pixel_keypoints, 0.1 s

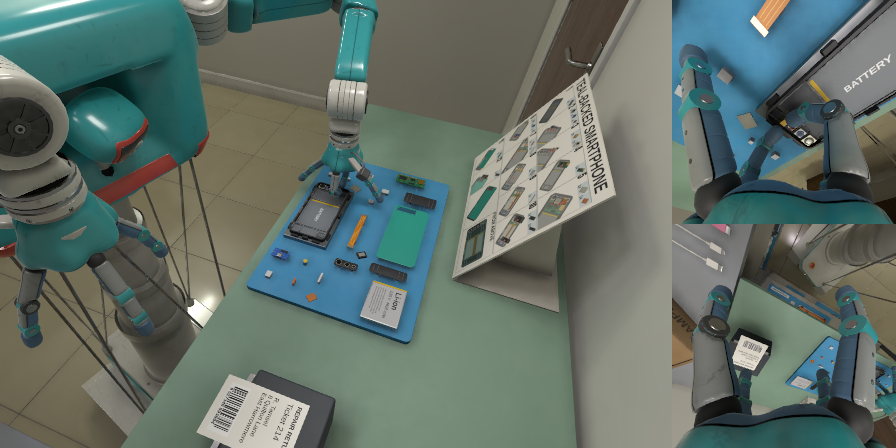R -253 70 431, -6 71 70, 59 -54 60, 126, tips 0 -73 123, 72 0 123, 0 72 123, -72 0 123. L 9 -73 876, -5 71 70, -34 65 -69, 9, tips 0 12 111, 90 0 114, 0 -11 110, -90 0 113. Camera 592, 6 -71 -70

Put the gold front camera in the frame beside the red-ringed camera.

R219473500 L507380500501456498506442503t500500500i500500500m500497501r500500499
